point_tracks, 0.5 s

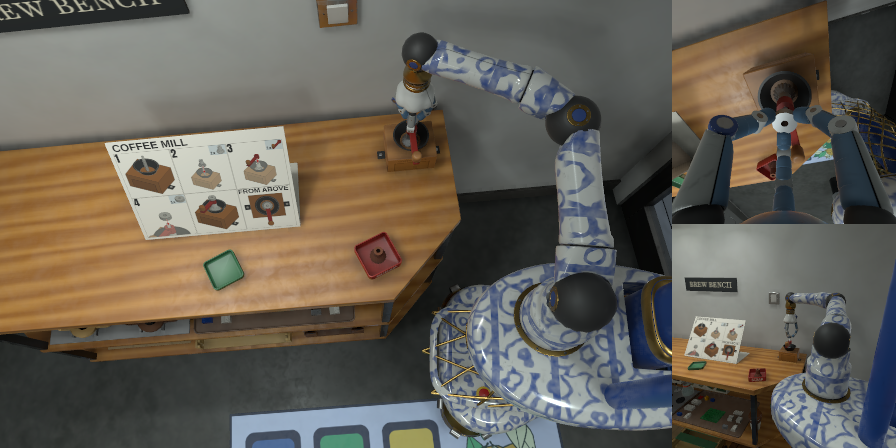R 189 -261 1280, 8 35 93, 76 58 -28, 23, tips 0 -19 146, 18 10 147, -16 9 147. Base. Camera 1294, -6 -35 -94
0: (414.7, 89.2, 1.168)
1: (404.4, 113.2, 1.286)
2: (418.4, 122.4, 1.274)
3: (0.000, -0.019, 0.146)
4: (0.018, 0.010, 0.147)
5: (-0.016, 0.009, 0.147)
base: (0.000, 0.000, 0.000)

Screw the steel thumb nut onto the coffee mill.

0: (414.4, 90.8, 1.171)
1: (406.6, 116.2, 1.287)
2: (415.7, 122.2, 1.279)
3: (0.000, -0.011, 0.143)
4: (0.005, 0.003, 0.141)
5: (-0.004, 0.002, 0.141)
